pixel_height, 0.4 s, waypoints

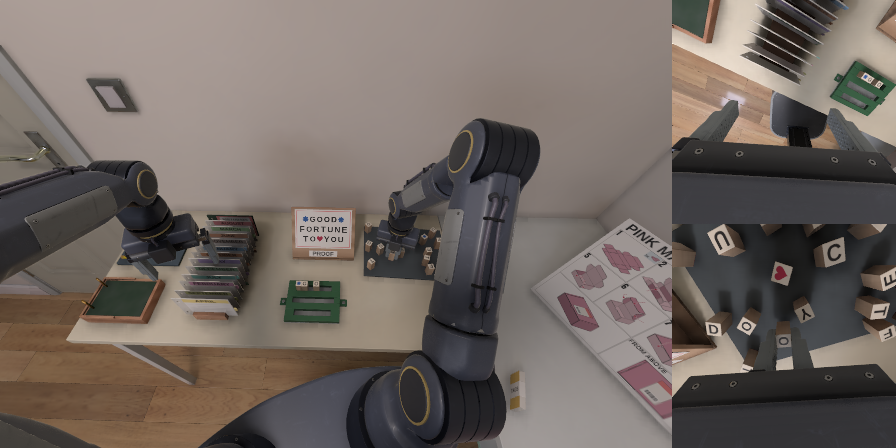R 175 726 493, 0 100 0, 95 0 -33, 16. L -314 500 311, 0 100 0, 94 0 34, 110. Base. Camera 776, 0 76 65, 100 0 0

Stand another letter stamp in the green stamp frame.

R389245101500483500484 L184264276500500500500 B500500500
